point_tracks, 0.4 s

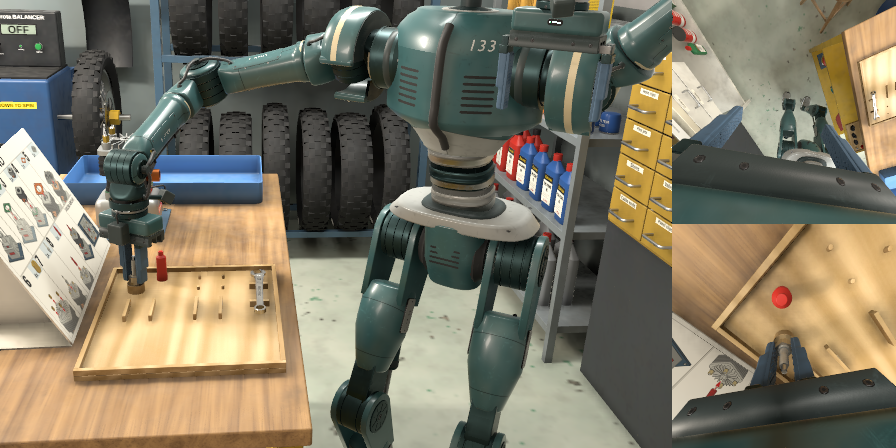R -375 95 1313, -3 93 36, 91 17 -37, 20. L 277 -155 920, -3 93 36, -86 -21 46, 110. Base. Camera 617, 3 -93 -36
0: (129.2, 213.3, 1.270)
1: (125.5, 271.5, 1.320)
2: (142.9, 275.7, 1.305)
10: (560.6, 8.9, 0.877)
11: (498.7, 98.0, 0.950)
12: (598.2, 111.2, 0.890)
base: (0.000, 0.000, 0.000)

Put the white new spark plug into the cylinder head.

0: (128.3, 203.6, 1.264)
1: (129.0, 263.5, 1.310)
2: (137.8, 265.5, 1.303)
10: (560.5, 9.1, 0.877)
11: (498.7, 98.2, 0.950)
12: (598.1, 111.4, 0.890)
